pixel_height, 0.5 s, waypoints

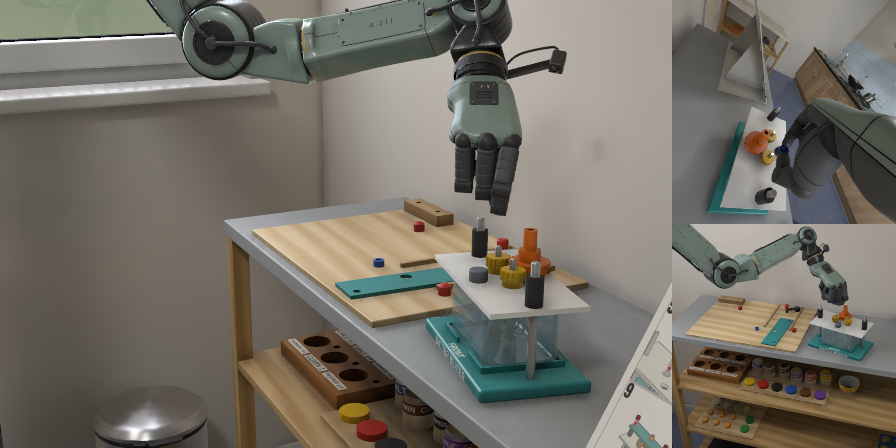R 186 306 1089, 0 100 -5, -12 -5 -99, 4, tips 22 39 128, 24 69 130, 8 54 76, -13 51 68. Camera 477, 0 28 96, 100 1 0

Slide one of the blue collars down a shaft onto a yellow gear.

R495234149499510500497t501504498i501497498m500499500r500499500
